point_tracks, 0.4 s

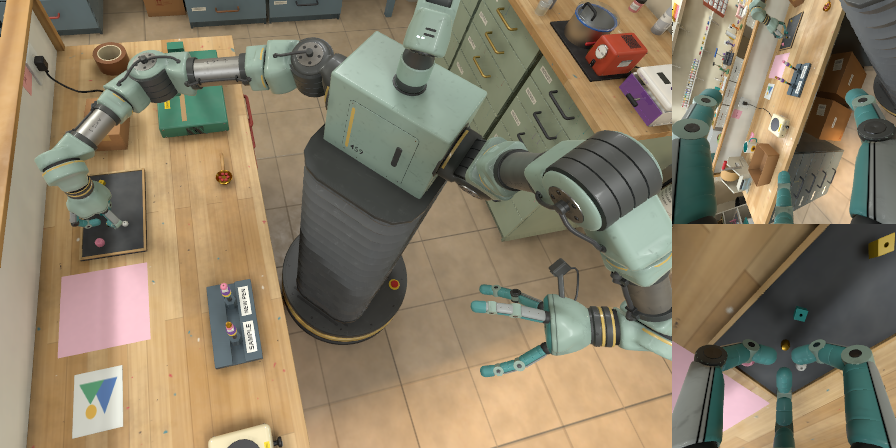R -593 -8 1065, -11 47 87, 85 -41 33, 19, tips 0 -18 132, 15 9 132, -15 9 133. L 249 163 689, -91 6 41, 32 -53 79, 142, tips 0 82 147, 71 -41 147, -71 -41 147. Base. Camera 1037, 11 -46 -88
0: (85.0, 194.9, 0.960)
1: (96.7, 222.8, 1.059)
2: (112.5, 216.6, 1.071)
3: (0.000, -0.018, 0.132)
4: (0.015, 0.009, 0.132)
5: (-0.015, 0.009, 0.133)
10: (566.4, 324.1, 0.639)
11: (486.0, 289.1, 0.752)
12: (482.3, 359.3, 0.625)
13: (0.000, 0.082, 0.147)
14: (0.071, -0.041, 0.147)
15: (-0.071, -0.041, 0.147)
base: (0.000, 0.000, 0.000)

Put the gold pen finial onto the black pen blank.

0: (85.1, 194.7, 0.963)
1: (97.0, 222.4, 1.062)
2: (112.8, 216.1, 1.075)
4: (0.016, 0.009, 0.132)
10: (566.7, 323.7, 0.640)
11: (486.2, 288.8, 0.753)
12: (482.6, 358.8, 0.625)
